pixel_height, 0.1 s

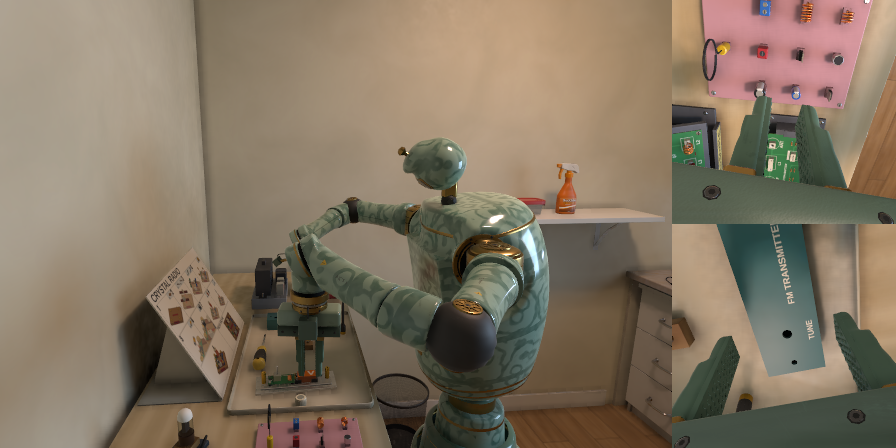R -103 520 1287, 0 100 0, -12 0 99, 72. L -47 419 712, 0 100 0, 100 0 -3, 20. Base. Camera 605, 0 20 98, 100 0 0

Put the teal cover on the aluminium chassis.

R303303076 L309367185500500500500
